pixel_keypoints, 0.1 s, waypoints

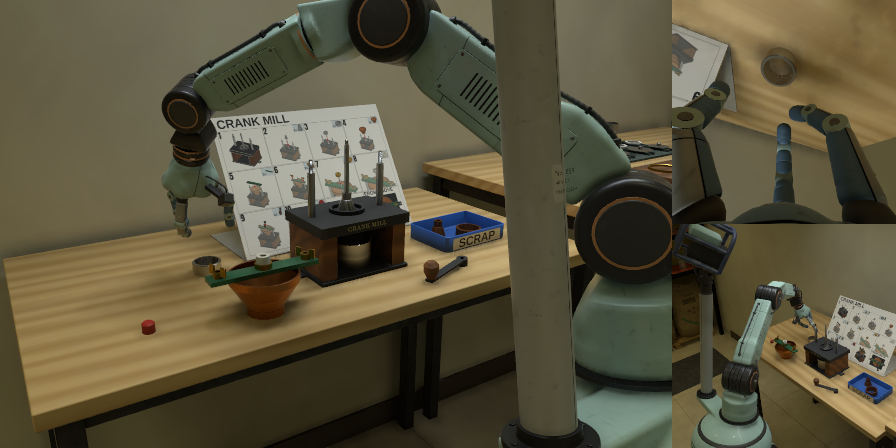R -267 0 1076, -17 75 64, -93 9 -36, 53, tips 0 -73 147, 13 8 147, -13 7 147. Base. Camera 431, -1 -95 -31

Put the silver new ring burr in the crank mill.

R355443508372517507335522509t500500500i499501499m500500500 B500500500
